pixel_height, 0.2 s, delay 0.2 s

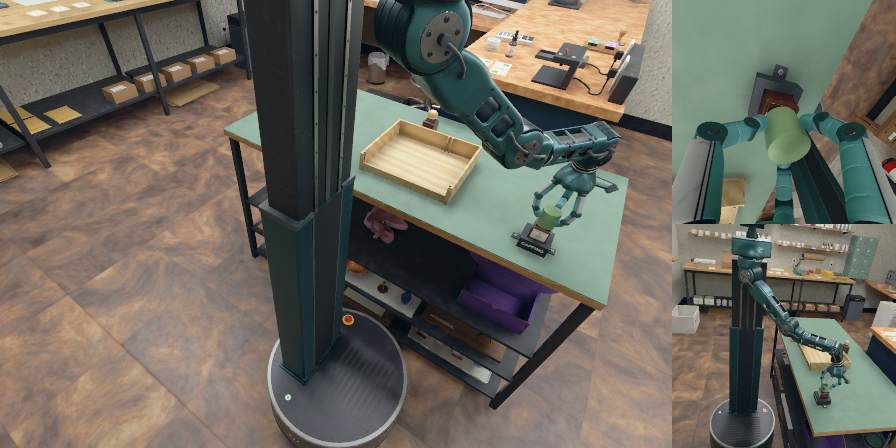R 618 651 721, -19 97 -18, -70 -26 -66, 43, tips 0 -29 152, 25 15 152, -27 15 152. Base. Camera 764, 3 70 71, 100 -4 0

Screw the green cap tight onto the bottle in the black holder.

R550215113500524499505t500498500i501501500m497502500 B500500500
